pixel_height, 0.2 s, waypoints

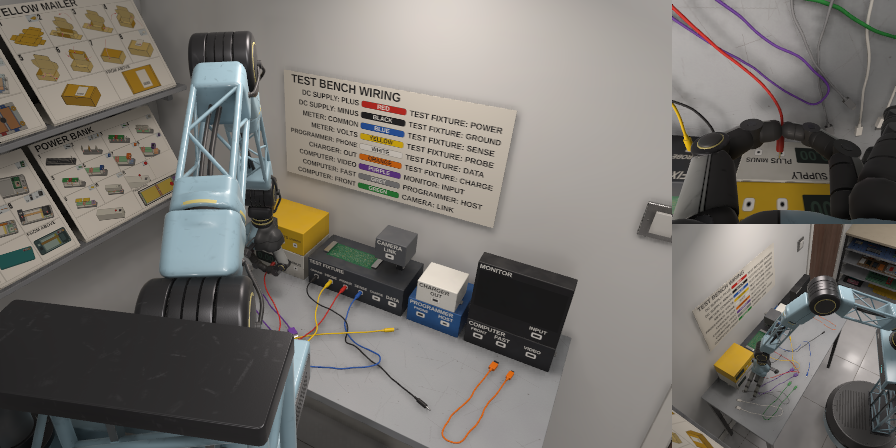R -188 903 1227, 0 100 10, -90 -5 44, 0, tips 0 -14 158, 30 125 157, 0 6 160, -30 125 157. Base. Camera 975, 1 52 86, 100 -2 0

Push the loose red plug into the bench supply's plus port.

R266274045501497500500t500506497i500500500m500490495r500501499 B500500500
